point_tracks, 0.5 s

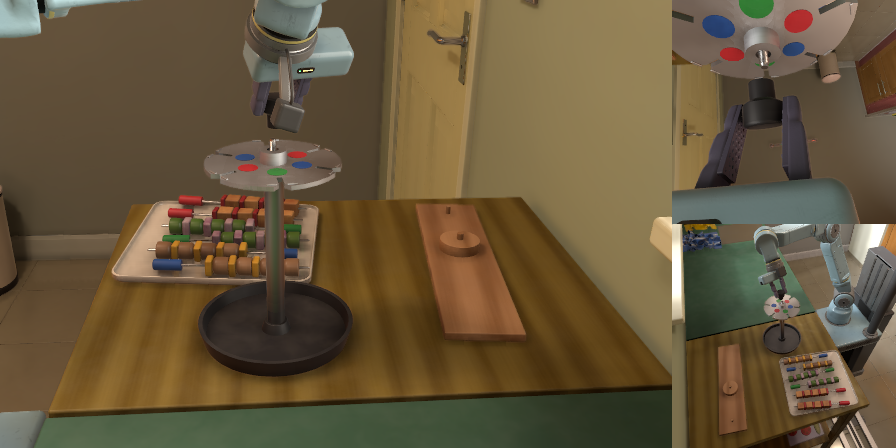R -78 -131 776, -26 53 81, -91 16 -39, 30. Base. Camera 510, 2 -91 -42
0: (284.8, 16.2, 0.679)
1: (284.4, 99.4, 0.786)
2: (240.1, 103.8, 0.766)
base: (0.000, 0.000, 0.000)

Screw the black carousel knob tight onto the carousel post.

0: (283.4, 23.6, 0.683)
1: (276.8, 104.9, 0.788)
2: (240.4, 108.8, 0.771)
